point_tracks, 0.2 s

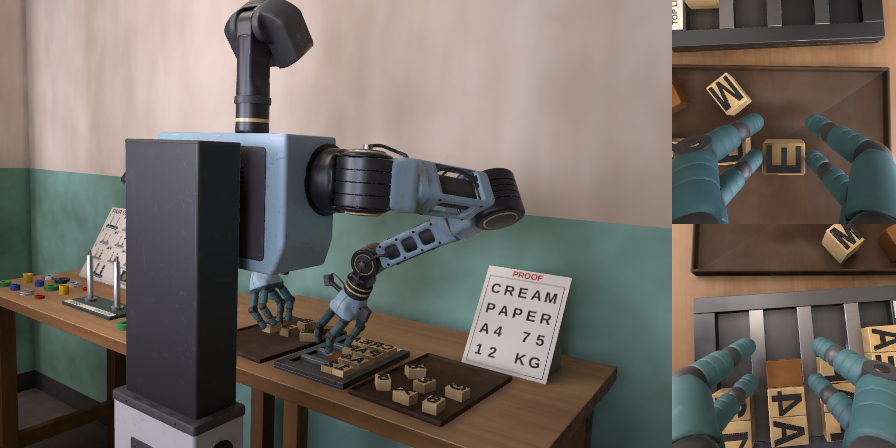R -4 263 1355, -35 84 41, 66 -9 75, 47, tips 19 -32 131, 19 31 131, -19 30 131, -19 -32 131. L -151 241 1497, 27 95 -14, -65 7 -76, 35, tips 19 25 131, 19 -25 131, -19 -27 131, -19 27 131. Base. Camera 484, 4 -99 -12
0: (352.5, 296.9, 1.306)
1: (323.3, 342.2, 1.330)
2: (342.7, 335.3, 1.380)
3: (0.019, -0.032, 0.131)
4: (0.019, 0.031, 0.131)
5: (-0.019, 0.030, 0.131)
6: (-0.019, -0.032, 0.131)
10: (262.9, 272.8, 1.514)
11: (267.0, 321.0, 1.476)
12: (282.8, 316.8, 1.518)
13: (0.019, 0.025, 0.131)
14: (0.019, -0.025, 0.131)
15: (-0.019, -0.027, 0.131)
16: (-0.019, 0.027, 0.131)
base: (0.000, 0.000, 0.000)

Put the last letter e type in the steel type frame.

0: (358.4, 295.5, 1.287)
1: (332.2, 338.6, 1.331)
2: (358.4, 334.9, 1.362)
3: (0.019, -0.031, 0.131)
4: (0.019, 0.032, 0.131)
5: (-0.019, 0.031, 0.131)
10: (264.5, 268.0, 1.507)
11: (271.0, 316.2, 1.471)
12: (285.2, 311.6, 1.517)
13: (0.019, 0.026, 0.131)
14: (0.019, -0.026, 0.131)
15: (-0.019, -0.026, 0.131)
16: (-0.019, 0.026, 0.130)
